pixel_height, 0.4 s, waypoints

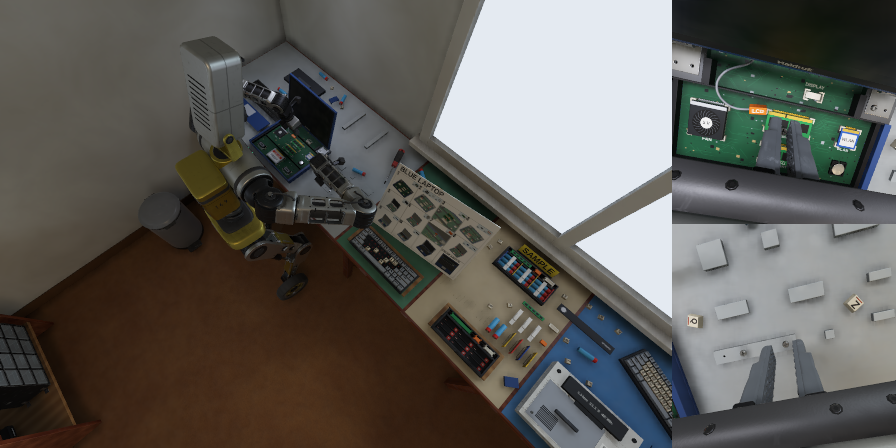R -55 1203 733, 16 98 14, 66 0 -75, 20. L -217 1181 1015, 16 98 14, 66 0 -75, 8. Base. Camera 1268, -2 91 41, 100 2 0

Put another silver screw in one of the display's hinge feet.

R329184065 L285112086500500500497 B500500500
